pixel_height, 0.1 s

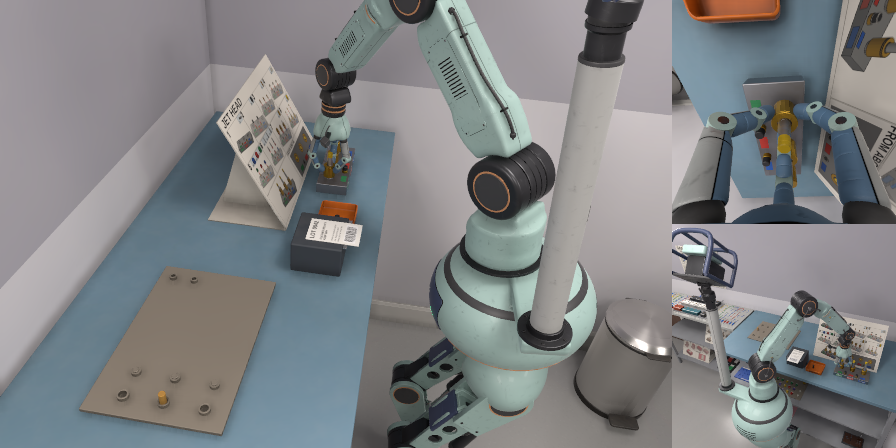R 26 741 1245, 0 100 0, -76 -1 65, 26, tips 0 -21 146, 19 10 147, -18 10 146. Base. Camera 807, 3 60 80, 100 -6 0

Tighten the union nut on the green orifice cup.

R329164066500555500485t500507497i489495495m509495496
